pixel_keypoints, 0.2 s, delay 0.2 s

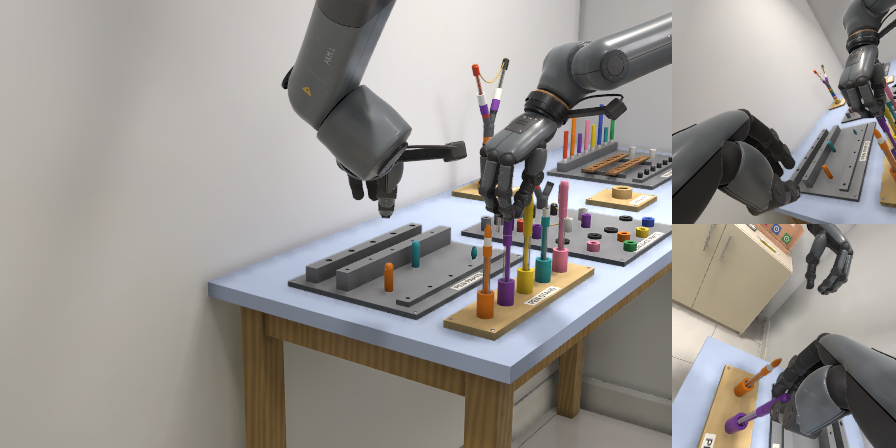R 246 -21 1304, -7 95 31, -84 11 -53, 2, tips 17 36 123, 24 56 124, 6 55 124, -13 41 60. L 59 -32 1129, 11 68 72, 9 72 -69, 14, tips 17 -32 124, 25 -62 124, 6 -62 125, -14 -63 121. Camera 491, -1 -96 -28

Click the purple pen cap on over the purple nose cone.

R685369504679491504669494506t504532485i499484493m500484491r500501496 L540347500549472502545447499t500500499i500500501m500500500r500500500
